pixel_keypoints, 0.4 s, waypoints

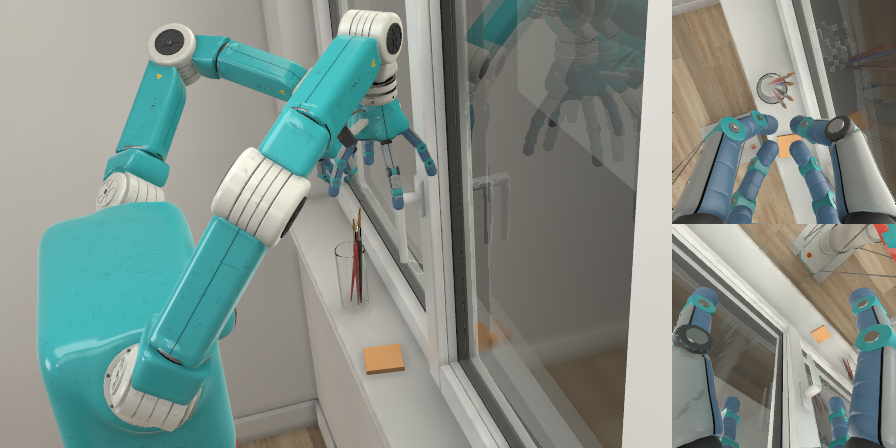R 67 -64 1413, 10 86 50, -25 -47 85, 126, tips 0 -73 123, 72 0 123, 0 72 123, -72 0 123. L 9 -98 1949, 22 67 71, 68 -62 39, 19, tips 0 16 123, 16 0 123, 0 -16 123, -16 0 123. Camera 1237, -10 -86 -50

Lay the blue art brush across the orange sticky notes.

R539317500 L511385532530439531517459530t500500500i501500500m500500500r499500500
